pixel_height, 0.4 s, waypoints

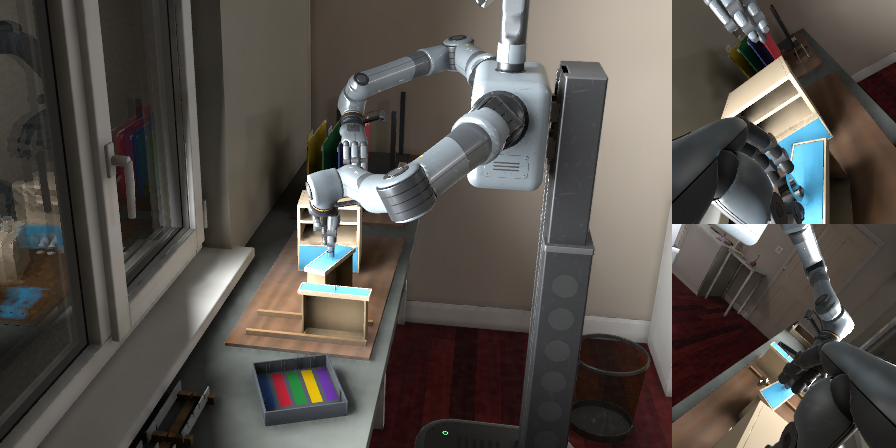R 64 693 2096, 0 97 -26, 0 -26 -97, 72, tips 17 3 124, 28 91 125, 6 91 125, -13 40 66. L -9 799 1864, 3 100 6, 7 6 -100, 28, tips 17 -24 123, 26 -72 125, 6 -65 124, -14 -43 56. Base. Camera 967, 0 37 93, 100 -1 0

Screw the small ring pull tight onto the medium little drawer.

R357171274500500500499t500500500i500500500m500500500r500501499 L330241168500500500519t500510500i501493499m500487500r500502509 B500500500
